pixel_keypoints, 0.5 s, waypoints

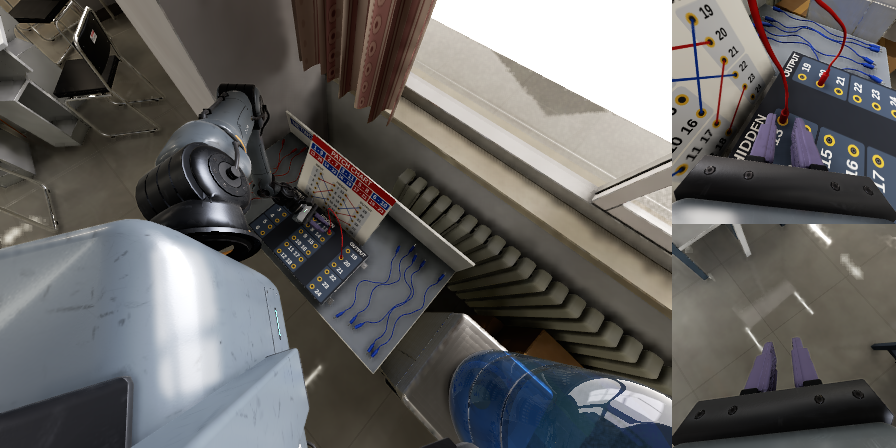R -430 470 809, -51 40 77, -29 -92 28, 24. L -54 11 922, 69 59 42, -50 81 -31, 24. Base. Head 74 69. Camera 1745, 0 -36 -93

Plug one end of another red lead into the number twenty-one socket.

R384695501 L445445386460483432467469437 B500500500
